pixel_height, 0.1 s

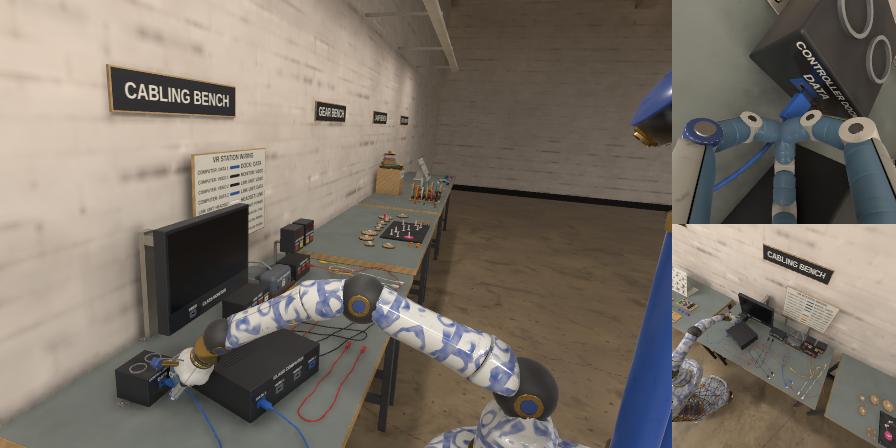R -355 657 892, -53 76 37, 17 -34 93, 0, tips 0 -10 136, 7 0 134, -5 3 137. Base. Camera 702, 1 24 97, 100 -6 0

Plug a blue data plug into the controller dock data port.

R178382045500498500531t500528474i471487465m528483459 B500500500
